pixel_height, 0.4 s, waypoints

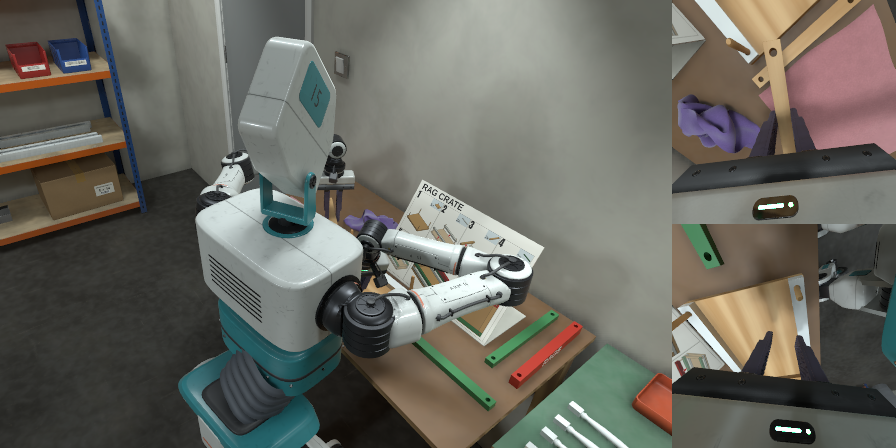R 71 855 944, -15 94 30, -96 -6 -29, 42. L 23 858 1322, 0 100 0, -99 0 -11, 24. Base. Camera 941, 2 56 83, 100 -4 0

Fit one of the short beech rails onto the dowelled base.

R389300100484549507500 L327222112500550500488 B500500500
